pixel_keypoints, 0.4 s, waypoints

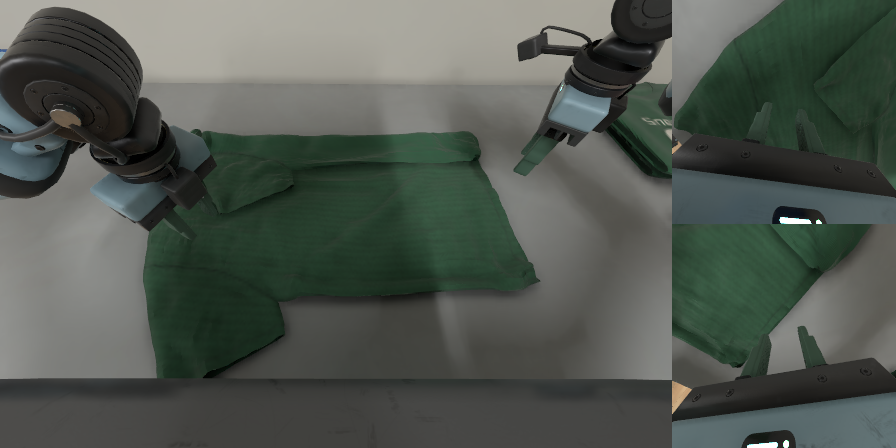R 308 -106 415, -1 53 85, 57 -69 44, 39. L -202 -6 377, -4 50 87, 46 -76 46, 34. Base. Head 0 56. Camera 391, 0 -56 -83

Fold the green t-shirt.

R739305514683431501680394513 L298421416360488441348539425 B500500500 E500500
